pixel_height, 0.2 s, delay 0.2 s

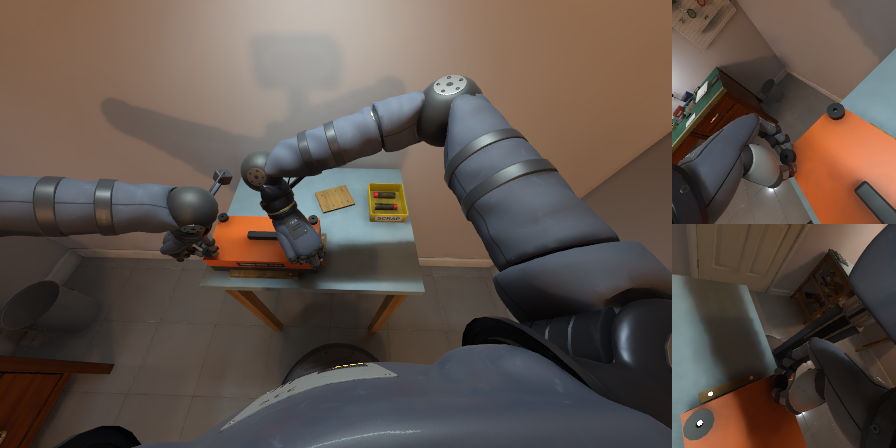R -62 476 248, -4 100 6, 63 8 -78, 17, tips 14 28 124, 24 59 126, 6 61 126, -10 43 56, -22 42 51. L -309 477 256, 7 100 -2, 97 -8 -23, 17, tips 16 -30 125, 25 -61 126, 6 -62 125, -10 -43 56, -22 -42 51. Base. Head -14 55. Camera 563, 0 82 57, 100 0 0

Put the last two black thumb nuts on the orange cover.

R308253086500601501485t504517495i498491496m500492496r500500500l500500500 L206250086500600499485t502485496i499508497m501505498r500500500l500500500
